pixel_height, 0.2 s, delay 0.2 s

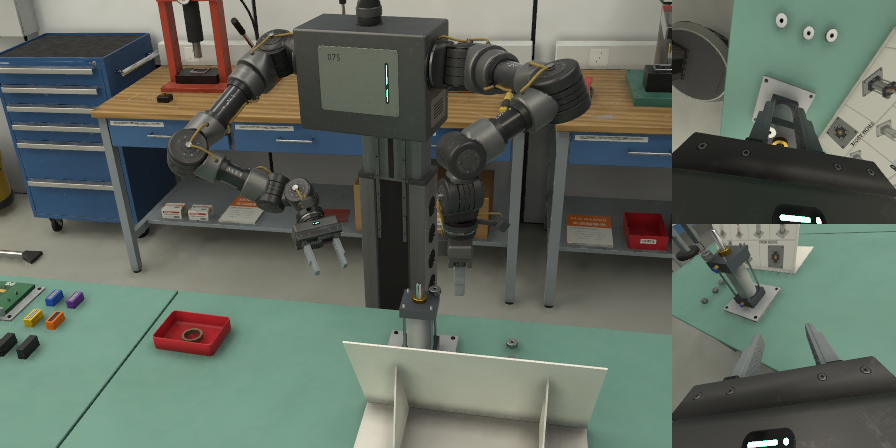R -68 891 1480, 31 50 -81, -93 0 -36, 58. L 203 837 1288, 0 100 0, -13 0 -99, 29. Camera 1018, -3 47 88, 100 6 0

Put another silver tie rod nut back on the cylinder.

R329265128500500500500 L493321103499420500500
